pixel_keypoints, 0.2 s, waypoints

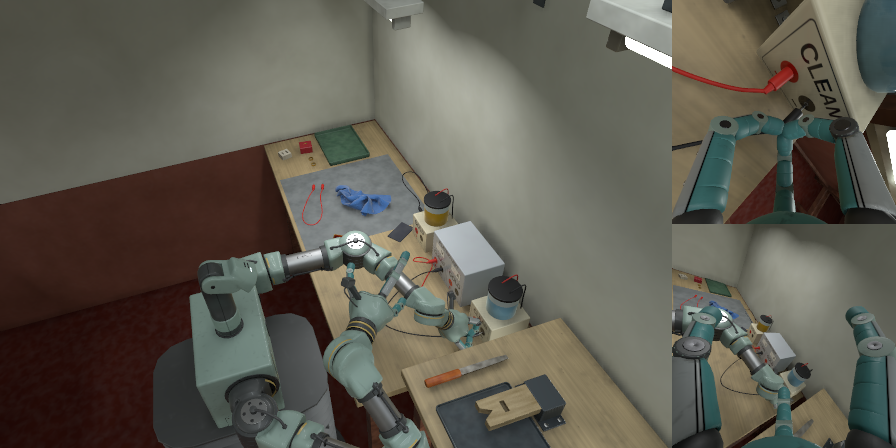R 110 117 1057, 37 -59 72, 93 20 -31, 142, tips 0 -82 147, 71 41 147, -71 41 147. L 407 339 1436, 65 44 62, 71 -64 -28, 1, tips 0 6 130, 9 -3 133, -9 -4 133. Base. Camera 1285, -8 -74 -67

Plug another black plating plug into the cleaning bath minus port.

R531635500514564500584590500 L615646501636662501633666500t500498499i491503494m509504494 B500500500
